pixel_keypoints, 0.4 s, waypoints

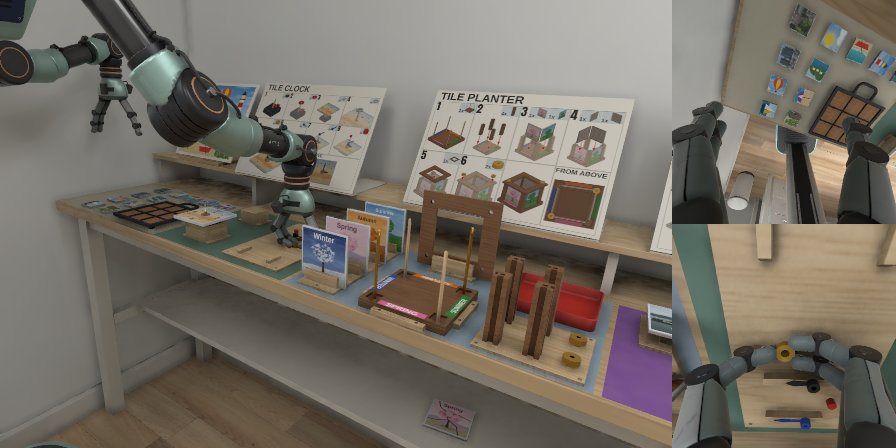R -95 56 1065, -4 95 31, -87 -19 46, 12, tips 0 -16 129, 12 12 130, -12 14 130. L -661 -286 1343, -4 95 30, 96 12 -24, 126, tips 0 75 145, 12 -74 147, -12 -74 147. Base. Camera 1207, 4 -95 -31

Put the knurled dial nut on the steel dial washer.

R460461500463535503456532498t500504498i500499500m500497500 L277296500 B500500500
